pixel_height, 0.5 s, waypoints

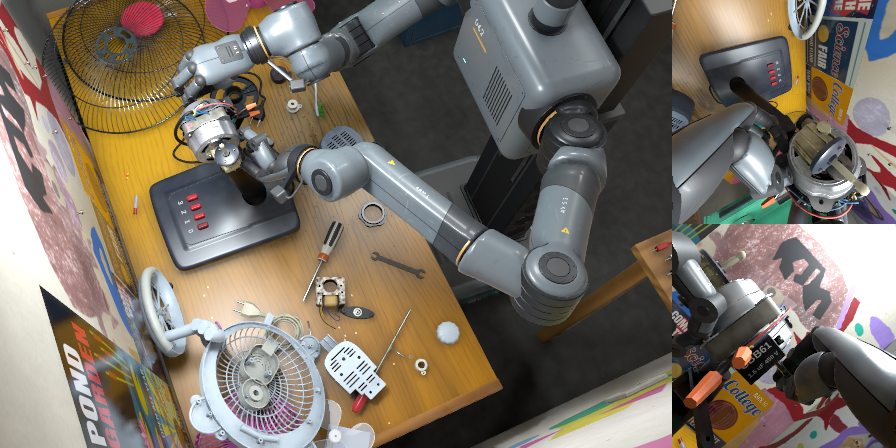R -220 993 639, -63 77 -11, -65 -61 -45, 0, tips 15 44 121, 24 50 124, 6 49 121, -14 43 56. L -136 1010 572, -76 -11 64, 15 -99 1, 0, tips 16 -37 107, 24 -53 109, 6 -43 72, -13 -41 64. Base. Camera 1384, 3 93 38, 100 -4 0

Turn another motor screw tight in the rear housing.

R188096393500500500501t506528484i499482491m500491495r500499500 L234136373480502540500t505480488i499519484m500500494r500500495 B500500500
